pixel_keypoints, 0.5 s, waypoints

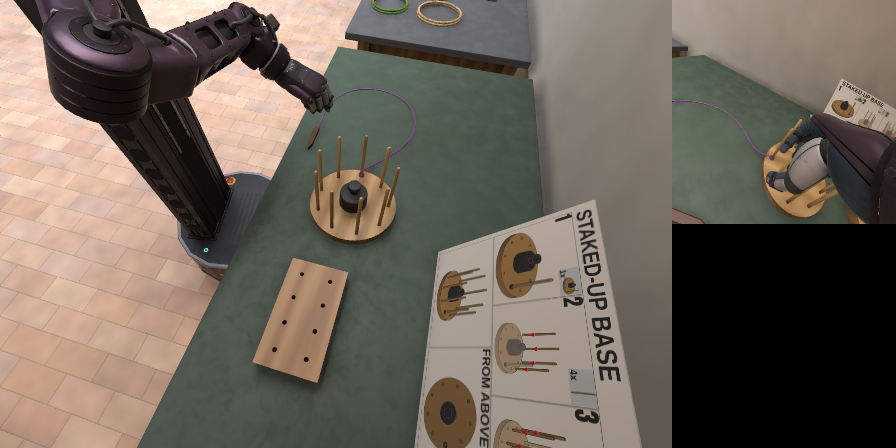R -38 -254 662, 17 32 93, 92 28 -27, 17, tips 12 19 104, 12 60 106, 6 36 62, -9 34 55, -18 33 50. Base. Camera 628, 1 -52 -86

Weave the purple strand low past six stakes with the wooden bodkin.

R460329736465357704478360713t500500500i500500500m500500500r500500500l500499500 B500500500
